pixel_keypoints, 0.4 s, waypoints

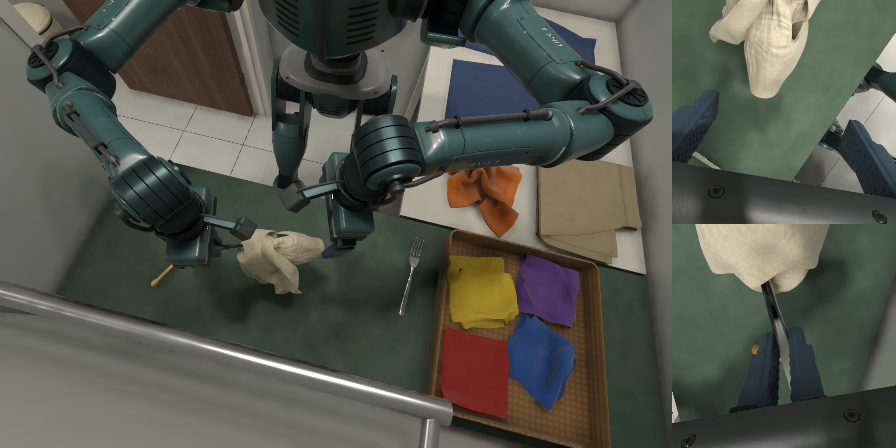R -211 40 533, -5 37 93, 5 93 -36, 10. L -17 -6 500, -33 32 89, -12 -95 30, 99. Base. Camera 1530, 5 -36 -93

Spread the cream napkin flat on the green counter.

R355476516383510510379526516 L529462507493449501497554506 B500500500
